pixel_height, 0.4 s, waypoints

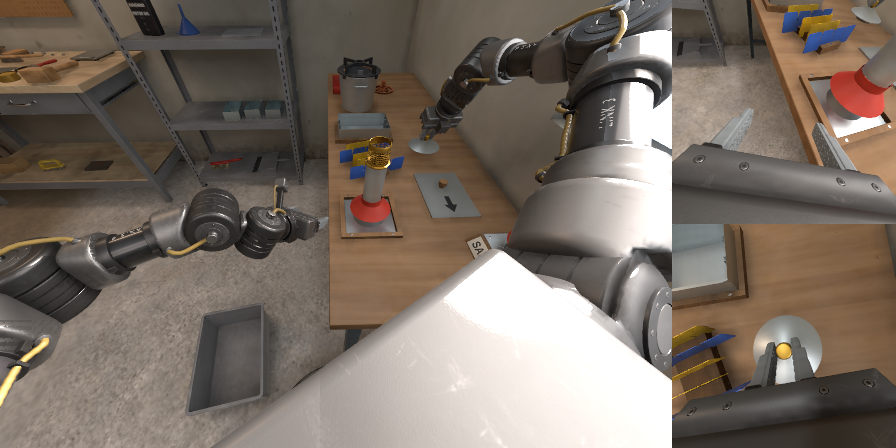R 319 404 743, -6 88 47, 99 0 12, 20. L -73 448 404, 32 59 74, 92 0 -40, 83. Base. Camera 503, 0 77 64, 100 0 0

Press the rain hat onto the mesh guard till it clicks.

R426113199500492500490 L308215056
